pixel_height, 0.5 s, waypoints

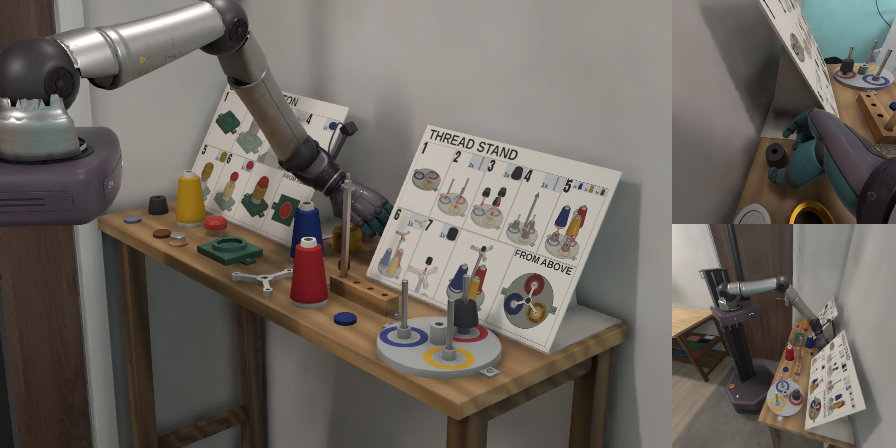R 112 616 1800, 57 74 35, 53 0 -85, 35, tips 15 12 125, 15 81 125, 6 44 74, -10 40 66, -21 39 60. Base. Camera 674, 0 32 95, 100 0 0

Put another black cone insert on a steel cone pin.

R400239029500500500501t500500500i500500500m500500500r500500500l500500500 B500500500
